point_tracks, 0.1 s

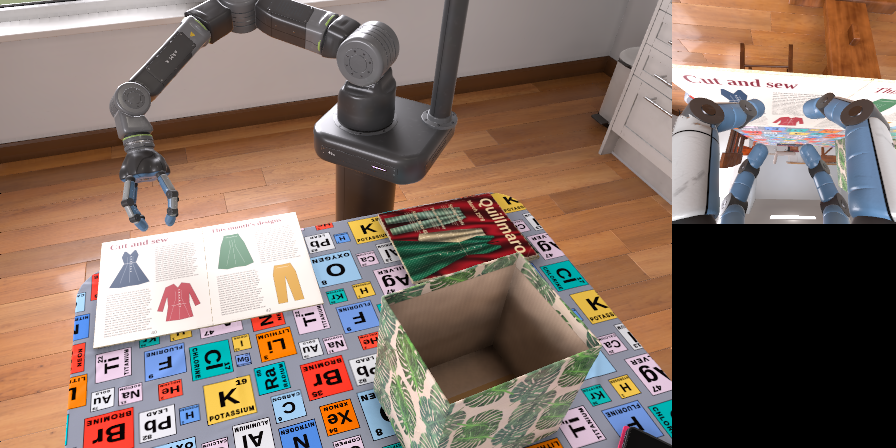R -375 -6 1129, 22 98 -1, 85 -20 -48, 58, tips 0 -37 146, 36 0 146, 0 37 146, -37 0 146. Camera 817, 0 -74 -67
0: (142.5, 164.0, 1.131)
1: (142.2, 223.9, 1.148)
2: (168.0, 216.3, 1.111)
3: (0.000, -0.037, 0.146)
4: (0.036, 0.000, 0.146)
5: (0.000, 0.037, 0.146)
6: (-0.037, 0.000, 0.146)

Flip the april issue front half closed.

0: (126.0, 165.7, 1.184)
1: (123.8, 223.5, 1.182)
2: (145.8, 212.7, 1.141)
4: (0.037, 0.000, 0.146)
5: (0.000, 0.037, 0.147)
